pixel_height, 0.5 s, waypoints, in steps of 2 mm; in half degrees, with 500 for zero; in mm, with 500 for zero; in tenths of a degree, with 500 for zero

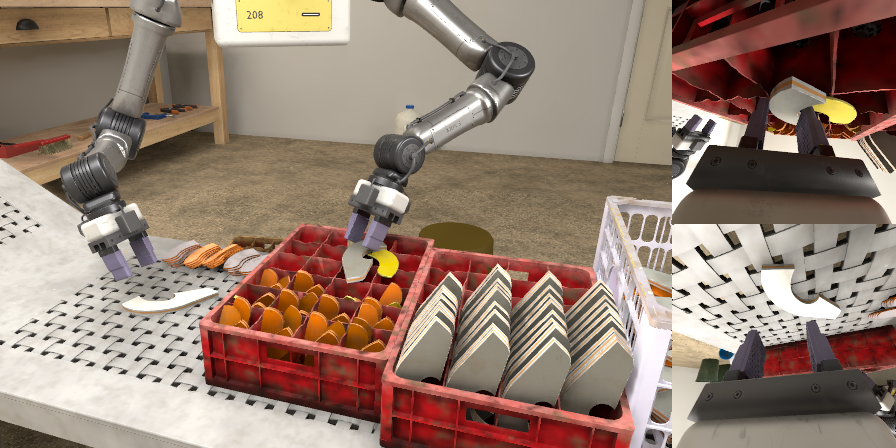R -368 434 878, 39 91 -18, 41 0 91, 52. L 49 401 918, -40 85 -36, 68 0 -74, 36. Base. Camera 825, 0 37 93, 100 0 0

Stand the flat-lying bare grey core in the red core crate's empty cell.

R134264196500500500500 L362218232500500500464 B500500500
